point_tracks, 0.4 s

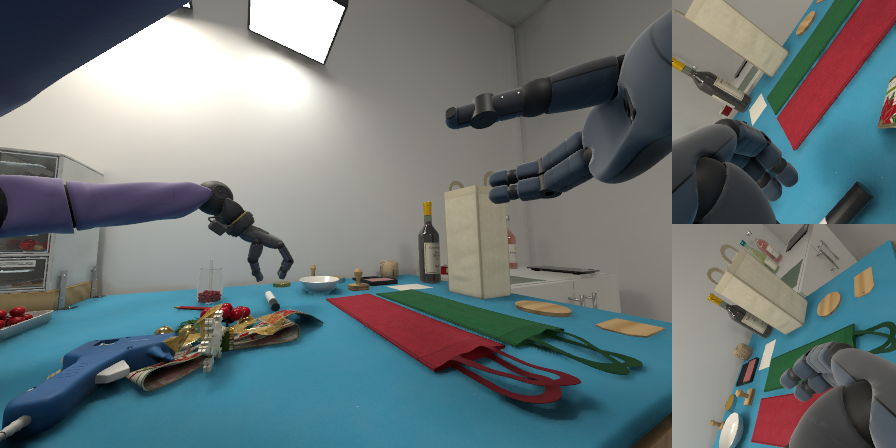R 136 -62 202, -64 13 76, 72 45 53, 83, tips 17 -11 104, 26 92 107, 7 92 107. L -150 113 513, 3 99 16, -92 9 -37, 32, tips 16 -16 106, 26 -64 107, 7 -64 107. Camera 146, 0 -100 8
0: (764.1, 66.5, 0.111)
1: (461.7, 114.6, 0.175)
2: (503.9, 185.2, 0.229)
3: (0.017, -0.011, 0.104)
4: (0.026, 0.092, 0.107)
5: (0.007, 0.092, 0.107)
10: (265.5, 220.7, 0.494)
11: (257.8, 274.5, 0.504)
12: (281.1, 270.6, 0.523)
13: (0.016, -0.016, 0.106)
14: (0.026, -0.064, 0.107)
15: (0.007, -0.064, 0.107)

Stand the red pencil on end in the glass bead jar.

0: (764.2, 67.8, 0.111)
1: (462.0, 115.3, 0.175)
2: (504.1, 185.8, 0.229)
10: (264.2, 221.9, 0.496)
11: (256.2, 275.7, 0.504)
12: (279.7, 271.8, 0.524)
13: (0.016, -0.017, 0.106)
